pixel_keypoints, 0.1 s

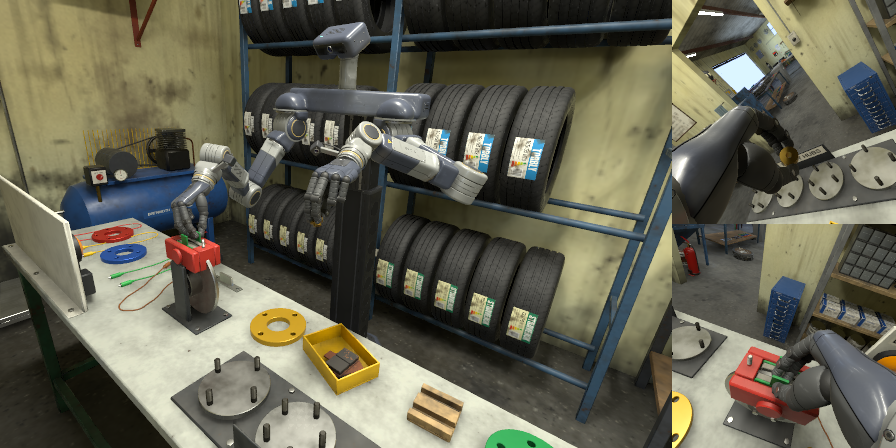R -360 24 893, 20 98 2, -62 15 -77, 3, tips 15 37 124, 24 55 125, 6 55 125, -10 42 56, -22 42 51. L -36 -13 689, -23 97 -8, 35 16 92, 18, tips 16 -30 124, 23 -64 125, 6 -62 124, -10 -43 56, -22 -42 51. Base. Camera 1379, 5 -94 -34

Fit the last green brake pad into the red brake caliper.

R351436496366503500355506493t500496500i500504500m500504500r500500500l501499501 L495403500484491490478488510t500486496i499509497m500505499r500500500l500500500 B500500500
